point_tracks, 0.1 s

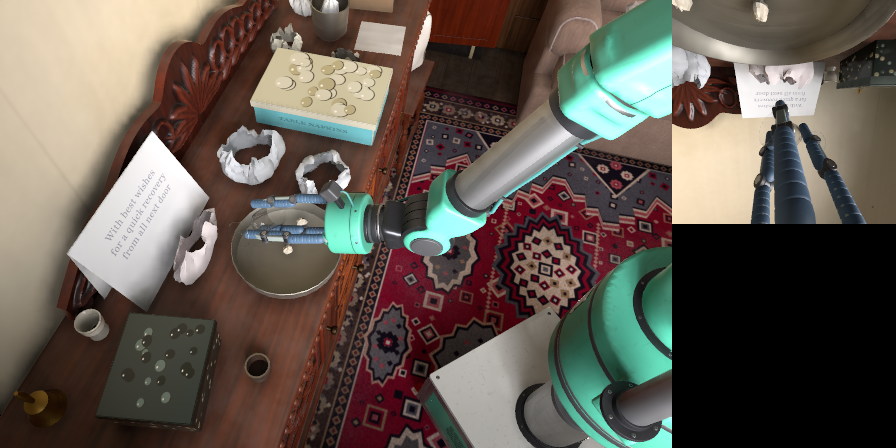R -134 -3 861, -94 -1 33, 4 99 15, 49. Camera 871, 1 -54 -84
0: (322.9, 222.1, 0.821)
1: (258.2, 201.7, 0.856)
2: (260.5, 240.5, 0.866)

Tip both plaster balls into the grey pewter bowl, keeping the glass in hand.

0: (323.8, 216.8, 0.807)
1: (255.9, 197.2, 0.831)
2: (259.3, 229.8, 0.850)
